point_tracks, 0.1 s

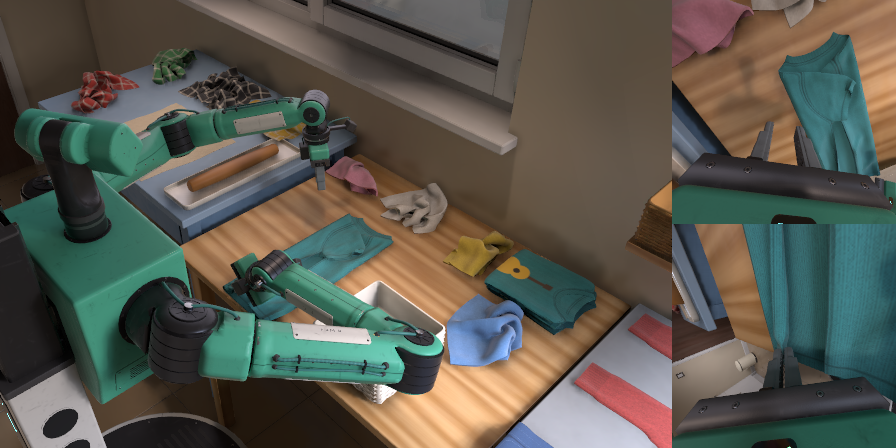R -233 148 1560, -49 23 84, 48 88 4, 4. L -41 -111 1710, 6 82 56, 14 55 -82, 30. Base. Camera 1114, 0 -78 -62
0: (256.7, 277.0, 1.459)
1: (234.7, 280.9, 1.559)
2: (239.4, 289.6, 1.560)
10: (315.9, 139.5, 1.642)
11: (320.6, 185.5, 1.689)
12: (318.4, 175.9, 1.731)
base: (0.000, 0.000, 0.000)

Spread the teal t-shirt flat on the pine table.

0: (256.0, 275.7, 1.458)
1: (231.9, 276.1, 1.559)
2: (242.2, 294.1, 1.560)
10: (315.9, 139.4, 1.642)
11: (320.6, 185.4, 1.689)
12: (318.3, 175.8, 1.731)
